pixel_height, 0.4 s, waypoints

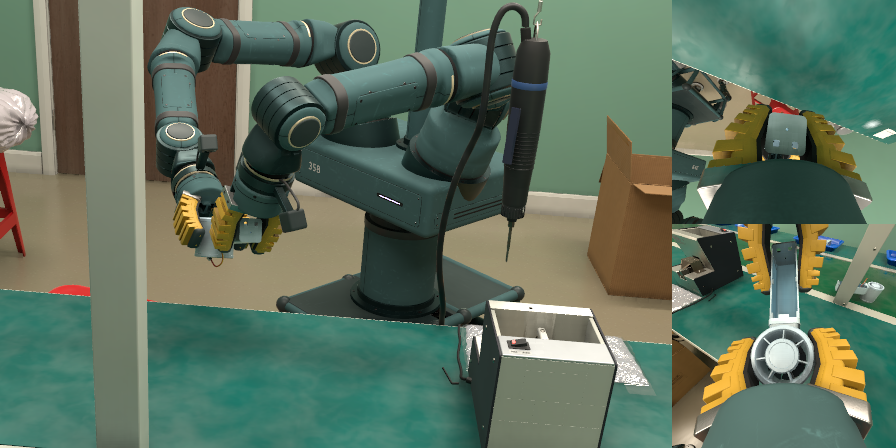R -130 491 1126, 41 34 -85, -84 -21 -50, 51. L -91 459 1051, -28 93 23, -90 -17 -40, 27. Camera 615, 3 38 93, 100 -7 0

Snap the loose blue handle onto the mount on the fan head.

R219235125499500500490 L239238154501502500478
